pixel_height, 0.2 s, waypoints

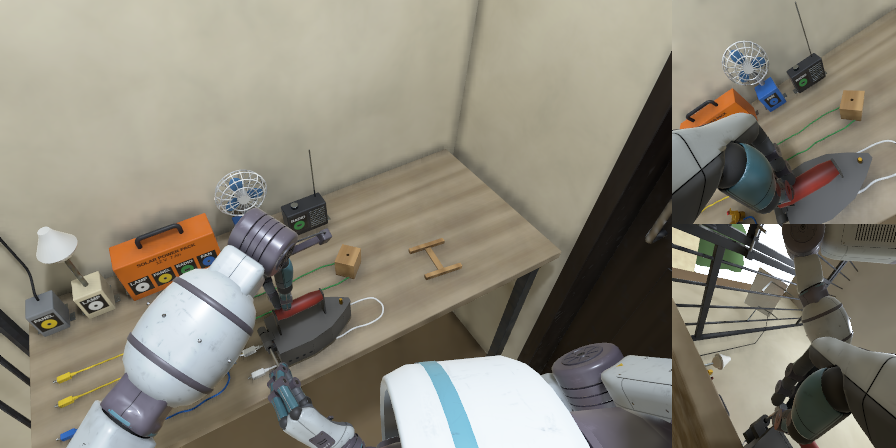R -156 858 397, -45 -4 89, -43 -87 -26, 3, tips 22 43 153, 34 67 154, 9 67 154. L -150 761 515, 12 97 -22, 46 -25 -85, 0, tips 21 -48 153, 30 -63 155, 6 -58 151. Camera 927, -4 73 68, 100 6 0

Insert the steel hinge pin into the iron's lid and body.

R281373069500500500497t502512497i498494498m500494497 L285305147499501499500t501493498i500507499m500497503
